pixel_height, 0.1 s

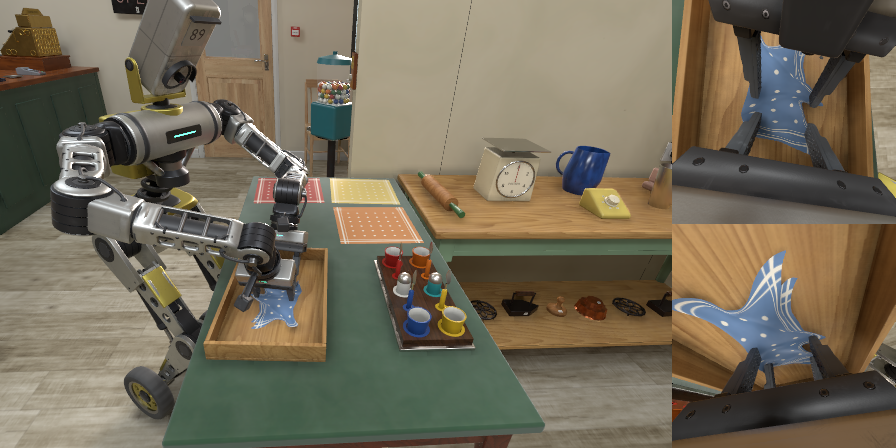R -115 520 651, 5 89 46, -99 0 11, 68. L -113 520 698, -8 88 -46, -99 0 16, 61. Base. Camera 543, 2 46 89, 100 -4 0

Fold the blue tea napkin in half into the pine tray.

R273299003499500501499 L277286003502500500501 B500500500
